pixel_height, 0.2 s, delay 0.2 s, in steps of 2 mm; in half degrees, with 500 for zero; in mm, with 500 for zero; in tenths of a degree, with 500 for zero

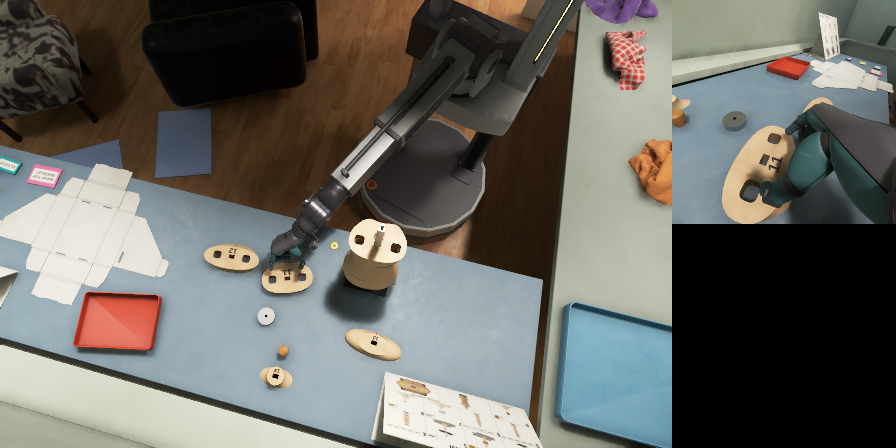R -156 1367 355, 3 87 -50, -100 0 -7, 49, tips 15 1 122, 15 94 121, 7 36 87, -8 31 78, -18 32 70. Base. Camera 2178, 0 94 34, 100 0 0

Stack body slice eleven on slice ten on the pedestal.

R285267400500499500499t499500500i500500500m500500500r500500500l500500500 B500500500
